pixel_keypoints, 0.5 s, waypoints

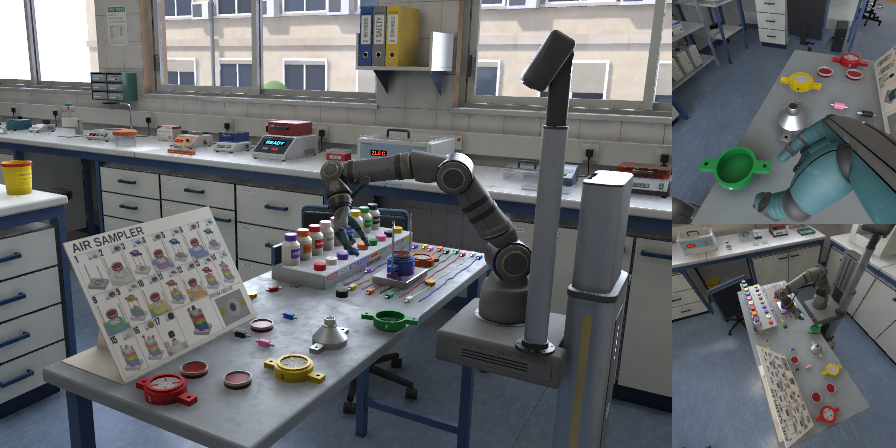R 62 59 1598, 62 78 0, -55 44 -71, 24, tips 13 14 104, 13 65 105, 5 37 63. Base. Camera 606, 1 -97 -24

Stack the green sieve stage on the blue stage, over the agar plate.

R474575486515612483510624472t500500500i500500500m500500500 B500500500
